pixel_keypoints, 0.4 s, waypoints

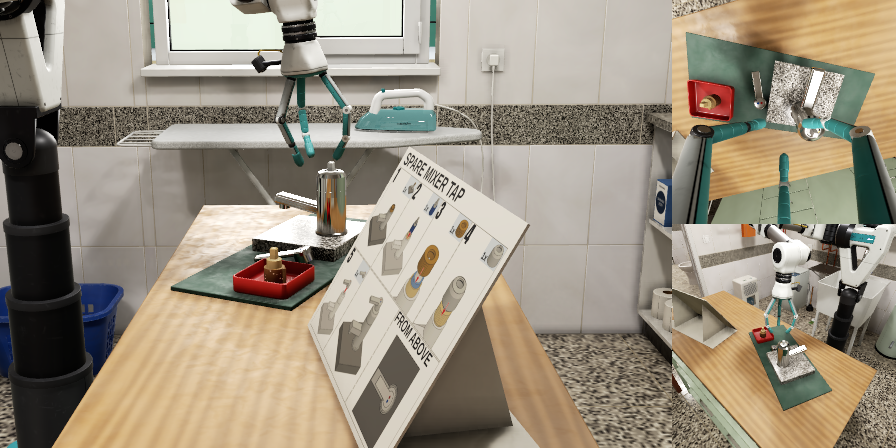R -37 -124 1535, 12 95 29, 70 -29 66, 63, tips 0 -38 199, 33 19 199, -33 19 199. Camera 484, 0 -96 -27

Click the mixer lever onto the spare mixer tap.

R441393482450503477473473489t500500500i500500500m500500500
